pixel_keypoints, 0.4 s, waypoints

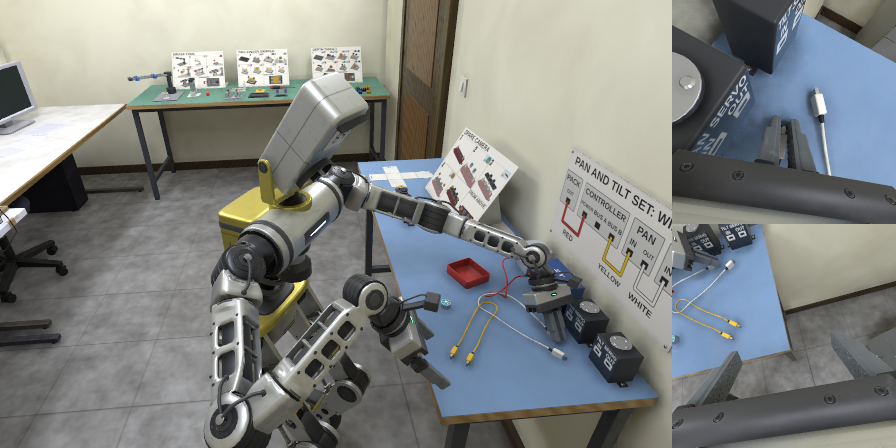R 185 251 812, 66 63 42, 5 51 -86, 108. L 564 283 1089, 24 97 -9, -93 20 -30, 10. Base. Camera 1627, -2 -86 -51

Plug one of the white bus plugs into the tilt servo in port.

R572622528607649491609683583 L708568463718641460723637461
